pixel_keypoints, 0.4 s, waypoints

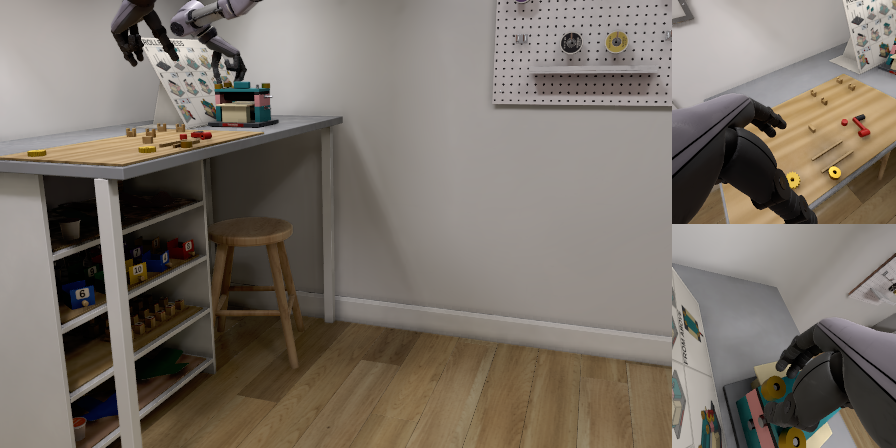R -346 -460 2095, 1 97 24, 93 -9 36, 38, tips 15 20 125, 23 73 126, 5 73 125, -11 40 66, -27 37 59. L -379 -349 1364, 27 79 55, 84 9 -54, 96, tips 15 10 124, 26 -104 125, 5 -104 126, -11 -40 66, -27 -38 59. Base. Camera 998, -1 -97 -24

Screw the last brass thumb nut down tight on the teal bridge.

R390227500389285494395284506t500500500i500500500m500500500r500500500l500500500 L293165500338247500300251500t500501500i500500501m500501500r500500500l500500500 B500500500
